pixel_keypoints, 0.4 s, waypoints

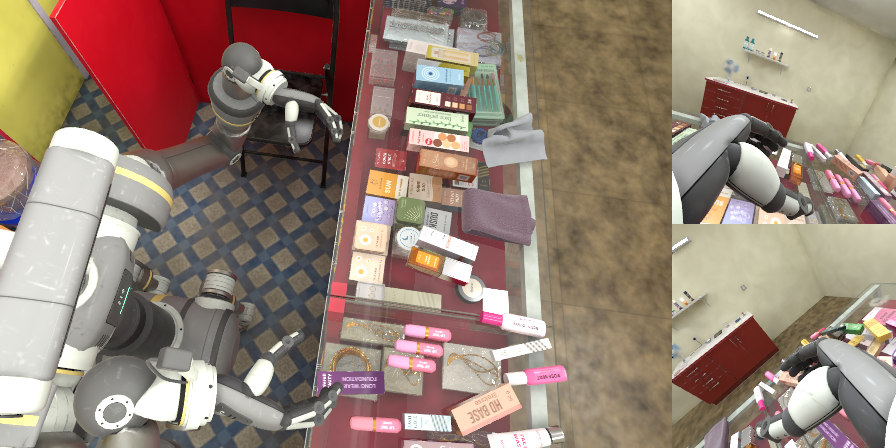R -27 163 479, 69 -42 59, 59 80 -12, 61, tips 13 4 105, 18 77 106, 3 79 105, -10 77 102, -23 79 90. L -39 -152 757, 25 97 5, -97 24 6, 63, tips 13 -4 105, 18 -78 106, 3 -81 105, -10 -79 102, -24 -81 89. Camera 849, 3 -40 -92

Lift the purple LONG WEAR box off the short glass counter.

R397777627469680627486746625t500500499i500498499m500496500r500498500l501497501 L492301471485404498512399499t501471495i500515499m500511499r500503500l500503501
